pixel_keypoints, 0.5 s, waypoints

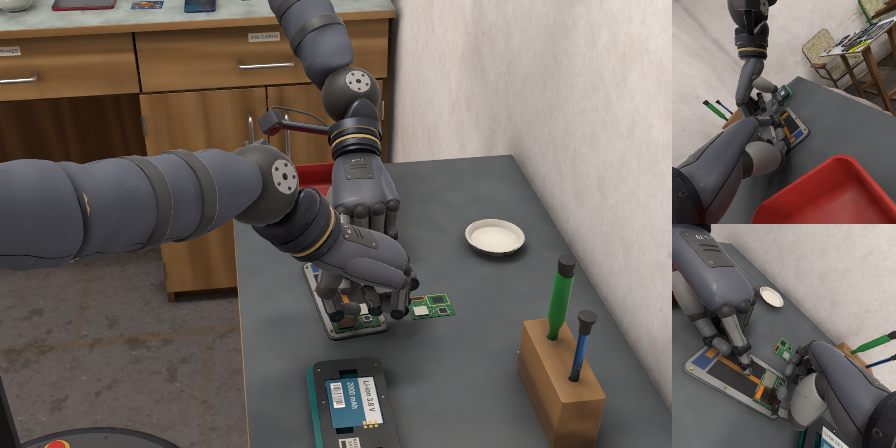R 35 99 928, 4 82 57, 97 -18 19, 7, tips 18 31 106, 18 63 108, 6 43 74, -10 40 66, -21 39 60. L 19 55 1037, 4 97 23, -8 -23 97, 0, tips 32 -78 95, 29 -112 120, 5 -41 64, -10 -38 59, -22 -37 55. Base. Camera 1489, -1 -83 -56

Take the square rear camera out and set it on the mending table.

R529512506518654505546645506t500499501i500500500m500500500r500500500l501500500 L510424502513569503514576503t500500500i499505502m500500500r500500501l500500500 B500500500
